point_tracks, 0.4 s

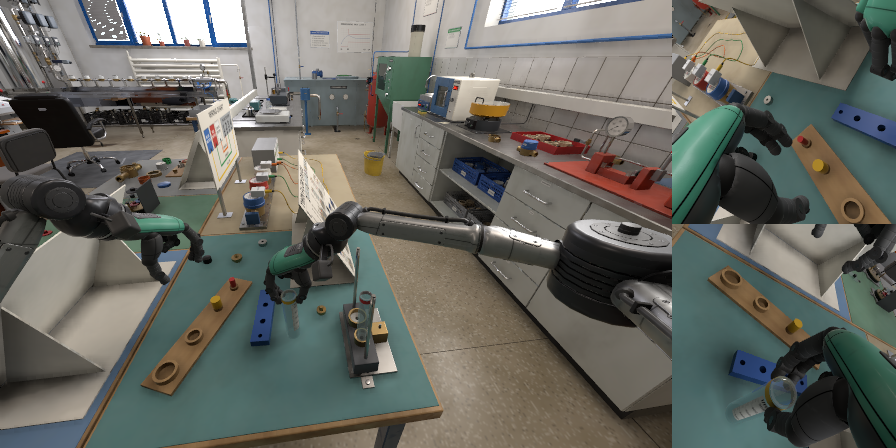R -98 152 530, -4 84 54, -99 -12 11, 25, tips 15 26 124, 24 66 126, 6 66 125, -10 41 64, -21 40 58. L -302 82 492, -1 84 54, -39 50 -77, 52, tips 15 -14 125, 24 -81 125, 6 -80 126, -10 -40 66, -21 -39 59. Base. Head -8 29. Camera 539, 1 -84 -54
0: (284.5, 250.9, 0.465)
1: (298.6, 297.5, 0.528)
2: (278.0, 294.1, 0.533)
3: (0.015, 0.026, 0.124)
4: (0.024, 0.066, 0.126)
5: (0.006, 0.066, 0.125)
6: (-0.010, 0.041, 0.064)
7: (-0.021, 0.040, 0.058)
10: (155.6, 211.6, 0.427)
11: (161.8, 277.4, 0.464)
12: (194.1, 254.1, 0.520)
13: (0.015, -0.014, 0.125)
14: (0.024, -0.081, 0.125)
15: (0.006, -0.080, 0.126)
16: (-0.010, -0.040, 0.066)
17: (-0.021, -0.039, 0.059)
base: (0.000, 0.000, 0.000)
head: (-0.141, 0.508)

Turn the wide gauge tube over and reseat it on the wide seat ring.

0: (292.2, 236.9, 0.445)
1: (302.3, 286.0, 0.509)
2: (287.9, 284.9, 0.510)
3: (0.017, 0.045, 0.118)
4: (0.022, 0.055, 0.122)
5: (0.005, 0.056, 0.121)
6: (-0.010, 0.041, 0.060)
7: (-0.021, 0.040, 0.055)
10: (155.4, 211.5, 0.426)
11: (161.7, 277.4, 0.464)
12: (194.0, 254.0, 0.519)
15: (0.006, -0.081, 0.126)
16: (-0.010, -0.040, 0.065)
17: (-0.022, -0.040, 0.059)
